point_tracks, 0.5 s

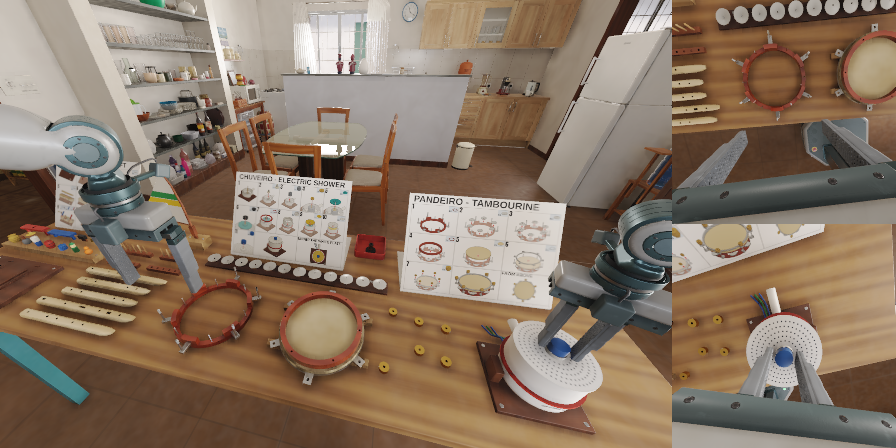R 420 227 452, 0 83 55, 83 31 -47, 38. L -337 110 470, 0 83 55, 99 8 -13, 128. Base. Camera 587, 0 -83 -55
0: (597.6, 302.1, 0.386)
1: (540.2, 335.8, 0.466)
2: (579.3, 352.8, 0.439)
10: (133.2, 228.7, 0.404)
11: (196.5, 283.7, 0.461)
12: (128.1, 275.3, 0.479)
base: (0.000, 0.000, 0.000)

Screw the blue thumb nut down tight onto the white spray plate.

0: (597.4, 302.2, 0.387)
1: (544.5, 345.2, 0.451)
2: (573.8, 343.3, 0.454)
10: (133.1, 228.8, 0.404)
11: (196.4, 283.7, 0.461)
12: (128.0, 275.3, 0.479)
